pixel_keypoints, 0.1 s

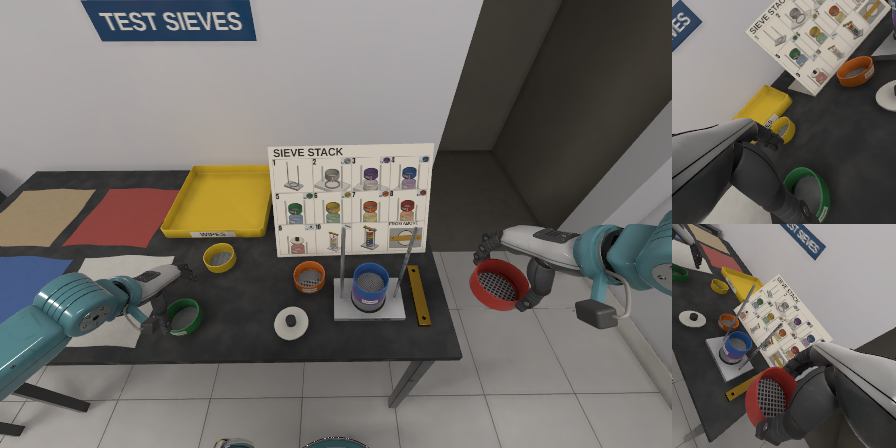R 261 89 451, 0 67 74, -37 -69 63, 72, tips 15 5 124, 21 92 126, 5 92 125. L -335 167 616, 0 67 74, -12 74 -66, 96, tips 15 12 123, 21 -106 124, 4 -106 125. Base. Head 0 48. Camera 1449, 0 -67 -74

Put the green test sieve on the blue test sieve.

R703510504683616514647557493t501524498i499486501m501490499 L315572508329656507353582507t500500500i500500500m500500500 B500500500
